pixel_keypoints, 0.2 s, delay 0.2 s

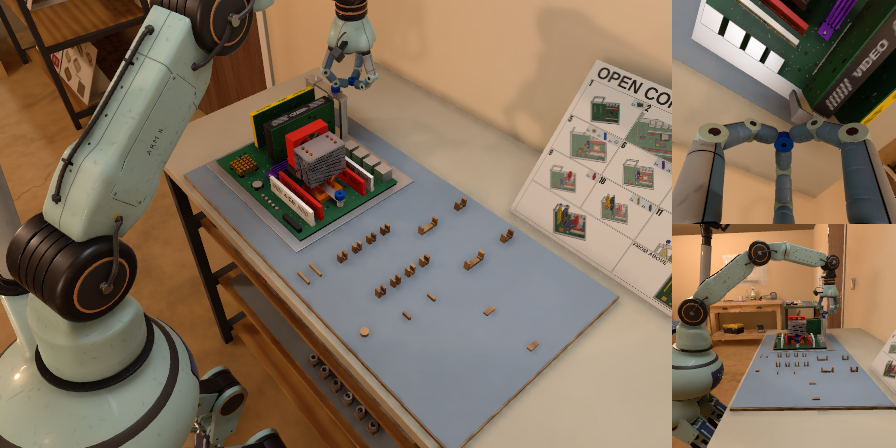R 34 -287 1095, 4 69 72, -67 -52 53, 14, tips 0 -16 131, 14 7 132, -13 7 132. Base. Camera 726, -4 -70 -71

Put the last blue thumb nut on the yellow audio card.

R496196519503279525493278510t500504498i493496496m507496496 B500500500
